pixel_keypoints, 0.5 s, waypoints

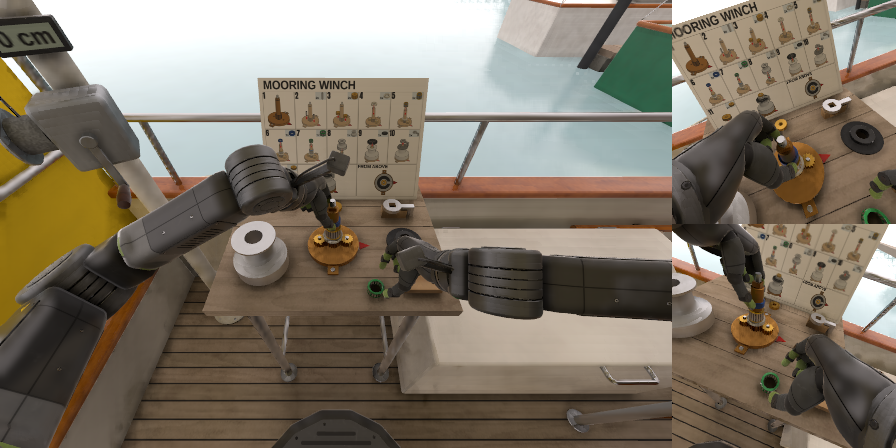R 97 103 475, -39 62 68, 0 -74 68, 29, tips 15 16 125, 15 77 126, 7 44 74, -10 40 66, -22 39 59. L -9 -14 519, 39 63 68, 0 73 -68, 17, tips 15 -24 124, 15 -67 125, 6 -45 62, -10 -43 56, -22 -42 51. Base. Head 0 38. Camera 470, 0 -68 -74

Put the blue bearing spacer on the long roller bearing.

R589524500551592504547563496t500500500m500500500r500500500l500500500 L468430513494498521495488502t501489498i502511497r500500500l500500500 B500500500 E501500
